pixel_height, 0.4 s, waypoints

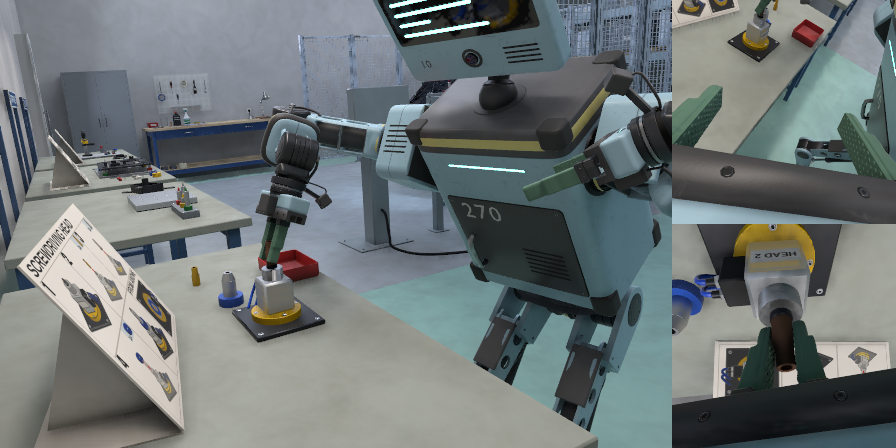R -151 296 980, -32 91 -26, 63 0 -78, 18. L 288 136 721, -67 42 61, 64 -9 76, 110. Base. Camera 432, -2 24 97, 100 7 0

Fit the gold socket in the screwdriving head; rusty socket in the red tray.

R268247149500500500482 L549179296 B500500500
